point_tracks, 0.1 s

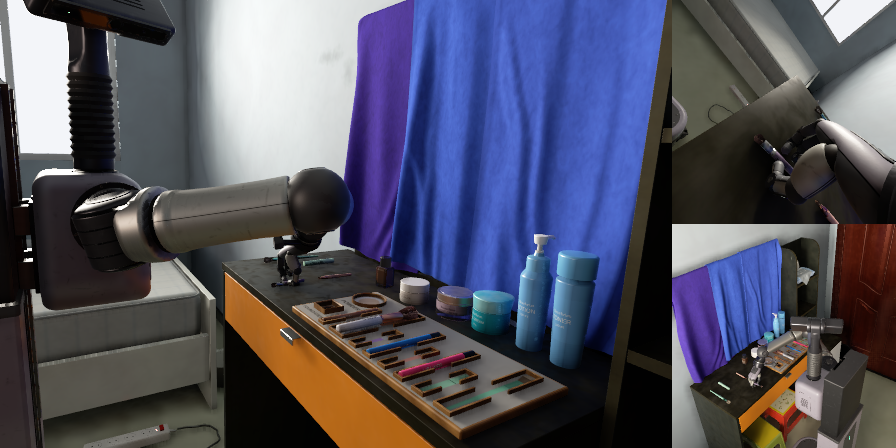R -105 136 1002, -3 98 17, -53 -16 83, 6, tips 14 26 90, 15 52 91, 5 37 61, -8 34 54. Base. Camera 1061, 3 -98 -18
0: (288.2, 231.3, 0.981)
1: (290.1, 286.0, 0.991)
2: (284.9, 282.8, 1.012)
3: (0.014, 0.026, 0.090)
4: (0.015, 0.052, 0.091)
5: (0.005, 0.037, 0.061)
6: (-0.008, 0.034, 0.054)
base: (0.000, 0.000, 0.000)

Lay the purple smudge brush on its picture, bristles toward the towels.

0: (288.3, 231.6, 0.981)
1: (290.4, 286.5, 0.990)
2: (284.7, 282.9, 1.014)
3: (0.014, 0.024, 0.090)
4: (0.015, 0.055, 0.092)
5: (0.005, 0.036, 0.062)
6: (-0.008, 0.034, 0.056)
